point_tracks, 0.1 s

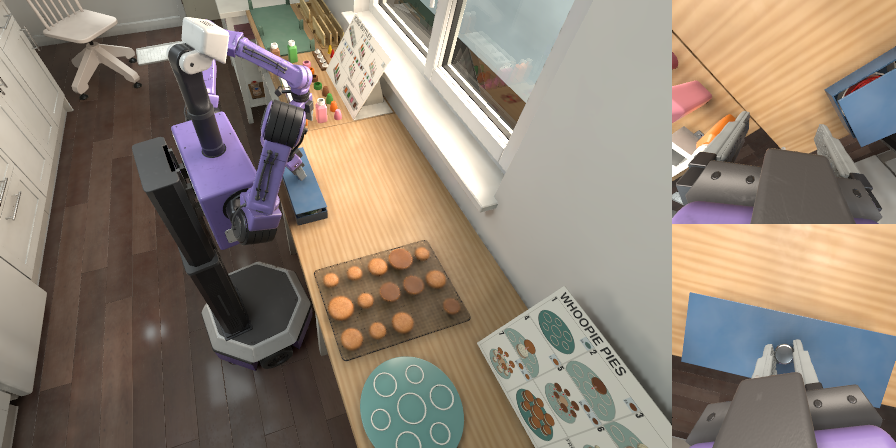R -134 -183 1372, 27 38 88, 65 61 -46, 27. L -133 -399 1514, 0 60 80, -45 71 -54, 94. Base. Camera 1928, 0 -60 -80
0: (285.5, 154.6, 1.266)
1: (294.3, 169.1, 1.383)
2: (302.0, 176.1, 1.362)
10: (299.8, 97.5, 1.418)
11: (294.7, 131.7, 1.484)
12: (308.9, 115.5, 1.545)
base: (0.000, 0.000, 0.000)

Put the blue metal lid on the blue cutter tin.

0: (285.9, 158.4, 1.280)
1: (295.5, 173.4, 1.394)
2: (301.2, 178.5, 1.379)
10: (299.8, 97.5, 1.419)
11: (294.7, 131.7, 1.484)
12: (308.9, 115.5, 1.545)
